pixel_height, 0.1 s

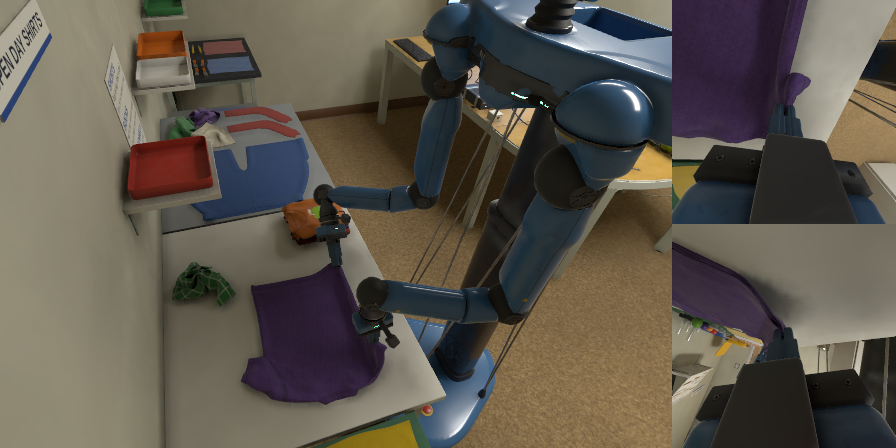R 30 967 859, 20 68 -70, 67 43 60, 3. L 128 956 578, 10 99 9, 94 -13 32, 4. Base. Camera 1023, 2 68 73, 100 -3 0

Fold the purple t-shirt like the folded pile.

R334261059502512487497 L369336071501500497499 B500500500
